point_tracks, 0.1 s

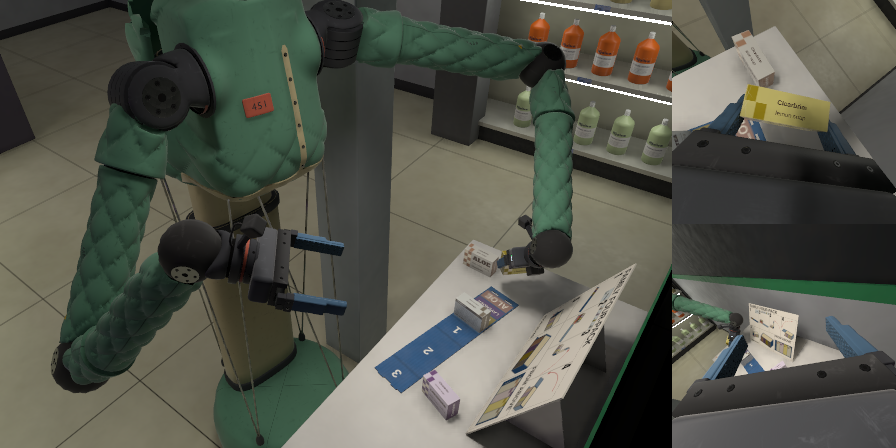R 0 76 806, 97 18 18, 2 63 -77, 110. L 478 100 1449, -3 21 98, 100 -9 4, 88. Base. Camera 1937, -4 -79 -62
0: (253.0, 261.1, 0.785)
1: (334.1, 245.5, 0.857)
2: (336.0, 309.0, 0.756)
10: (535.5, 254.0, 1.331)
11: (538.5, 259.4, 1.451)
12: (497.7, 263.0, 1.446)
base: (0.000, 0.000, 0.000)

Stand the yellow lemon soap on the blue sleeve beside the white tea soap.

0: (252.9, 261.0, 0.785)
1: (334.1, 245.4, 0.857)
2: (336.0, 308.9, 0.756)
10: (537.9, 254.0, 1.328)
11: (532.2, 258.2, 1.453)
12: (498.6, 265.6, 1.436)
